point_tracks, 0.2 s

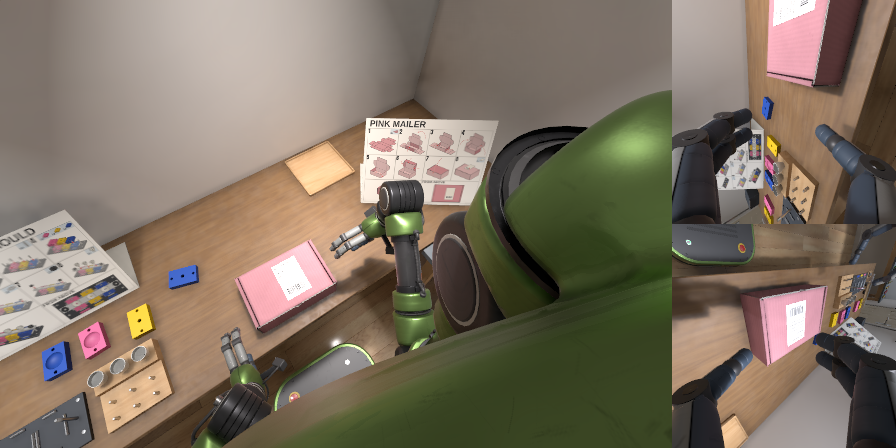R 28 66 778, -67 56 50, -58 4 -82, 69, tips 0 -44 145, 12 43 147, -12 43 147. L -224 291 681, -42 -33 85, 29 83 47, 69, tips 0 44 145, 12 -43 147, -12 -42 146. Base. Camera 902, 0 -50 -87
0: (378.6, 222.8, 0.718)
1: (354.2, 245.9, 0.814)
2: (335.8, 249.5, 0.741)
3: (0.000, -0.044, 0.145)
4: (0.012, 0.043, 0.147)
5: (-0.012, 0.043, 0.147)
10: (248.3, 388.3, 0.580)
11: (248.1, 358.6, 0.702)
12: (231.1, 334.5, 0.660)
13: (0.000, 0.044, 0.145)
14: (0.012, -0.043, 0.147)
15: (-0.012, -0.042, 0.146)
base: (0.000, 0.000, 0.000)

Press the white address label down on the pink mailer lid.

done
